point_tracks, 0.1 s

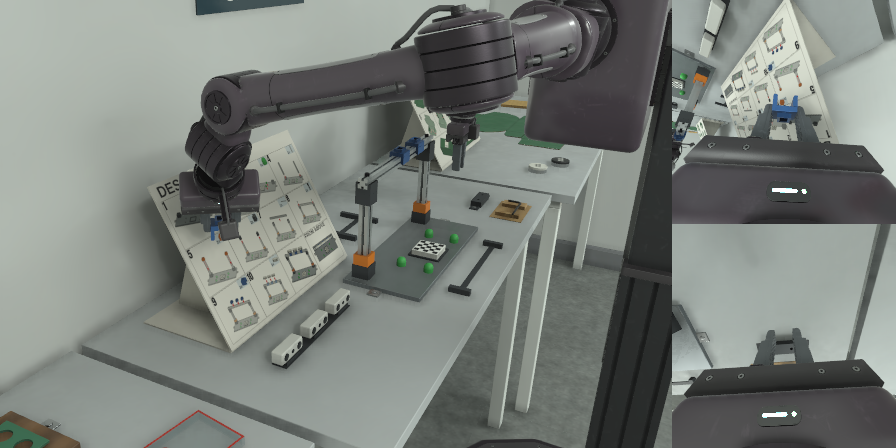R 328 -159 1755, -2 92 39, 46 -34 82, 24. L -180 -2 1023, -14 46 88, -98 5 -19, 31. Base. Camera 1399, 2 -92 -39
0: (461.2, 119.7, 1.709)
1: (454.5, 165.8, 1.737)
2: (459.5, 161.5, 1.773)
10: (218.7, 182.5, 0.917)
11: (203.1, 222.5, 1.018)
12: (236.2, 220.8, 1.028)
base: (0.000, 0.000, 0.000)

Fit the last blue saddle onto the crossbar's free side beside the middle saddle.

0: (461.1, 119.7, 1.709)
1: (454.5, 165.8, 1.737)
2: (459.4, 161.5, 1.774)
10: (241.3, 167.8, 0.949)
11: (238.5, 207.3, 1.054)
12: (251.2, 207.0, 1.056)
